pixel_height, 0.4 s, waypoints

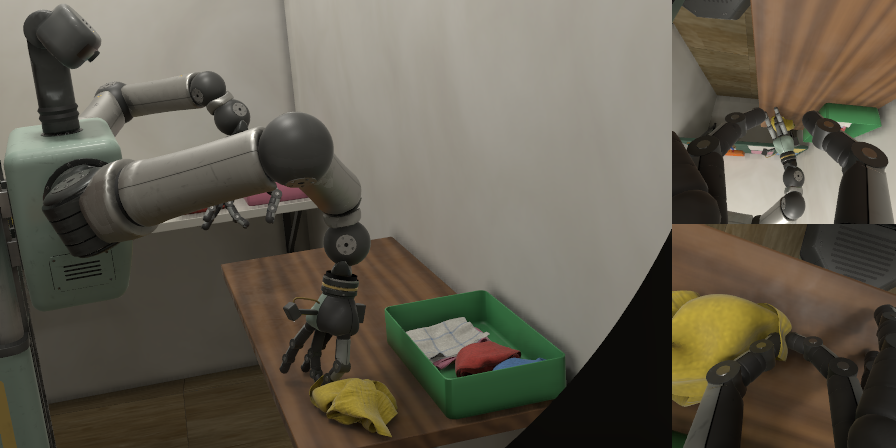R -82 663 1387, -25 95 -19, -60 0 80, 0, tips 0 -8 146, 23 84 142, 0 8 148, -23 86 142. L -209 491 1815, 17 82 -55, 95 0 30, 34, tips 0 27 145, 23 -102 129, 0 -25 147, -23 -102 129. Base. Camera 686, -3 27 96, 100 9 0

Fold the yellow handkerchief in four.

R324378027500499499501t500512494i500494503m500483492r500498501 L256217195499500500501t500499500i500499499m500500500r500500501 B500500500
